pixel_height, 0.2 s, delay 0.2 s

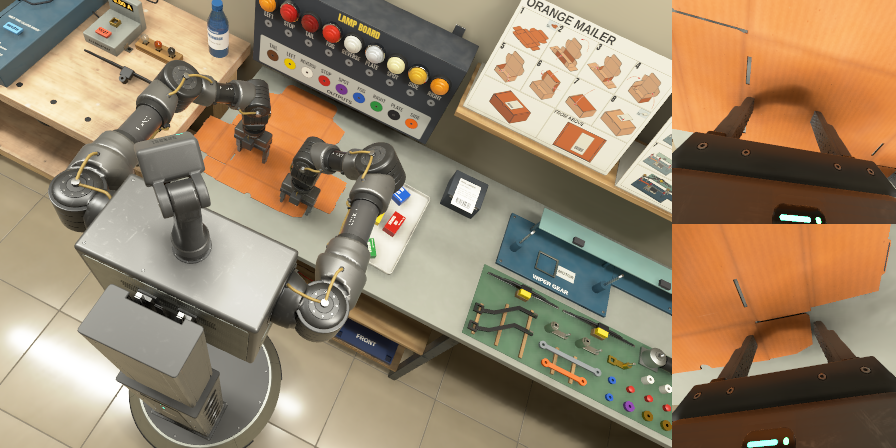R 120 1355 762, -5 100 2, 91 5 -41, 80. L -29 1354 940, 0 100 0, 91 0 -42, 80. Base. Camera 1369, 16 88 46, 98 -18 0

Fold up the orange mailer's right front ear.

R291203016500500500499 L251154008500500500500 B500500500
